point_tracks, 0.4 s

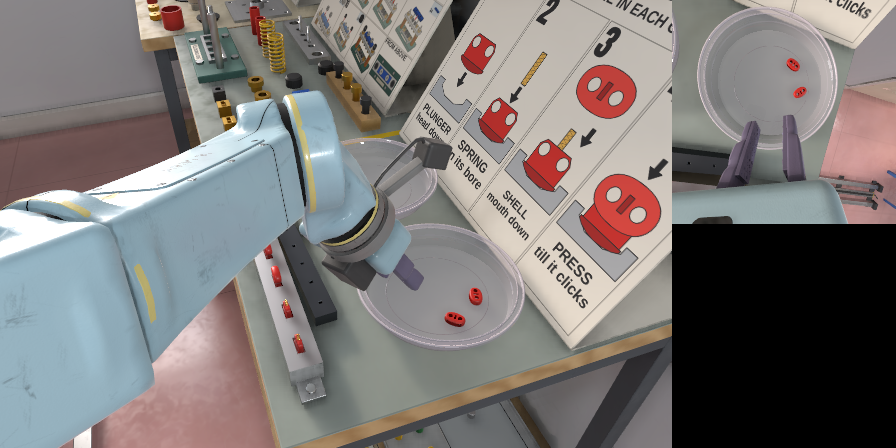R 69 50 516, 53 51 68, 67 24 -71, 28. Base. Camera 445, -2 -75 -66
0: (341.3, 208.9, 0.435)
1: (387.8, 267.2, 0.533)
2: (425.5, 282.7, 0.499)
base: (0.000, 0.000, 0.000)

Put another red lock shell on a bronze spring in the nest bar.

0: (424.2, 199.2, 0.432)
1: (425.4, 277.0, 0.529)
2: (471.1, 291.0, 0.502)
